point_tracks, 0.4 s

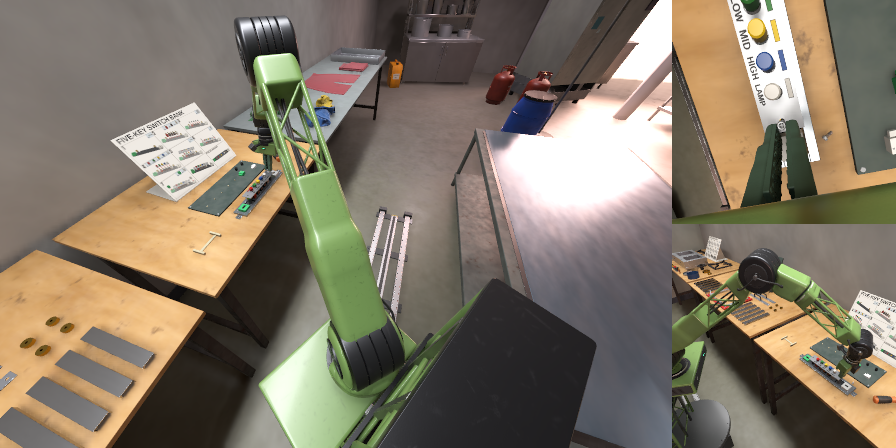R -324 -254 1081, -8 83 55, -95 -23 20, 8. Base. Camera 676, 0 -68 -74
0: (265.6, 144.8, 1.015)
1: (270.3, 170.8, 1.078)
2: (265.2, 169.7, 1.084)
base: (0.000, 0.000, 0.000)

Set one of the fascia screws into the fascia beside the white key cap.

0: (265.7, 145.7, 1.017)
1: (269.7, 171.5, 1.081)
2: (266.0, 170.7, 1.085)
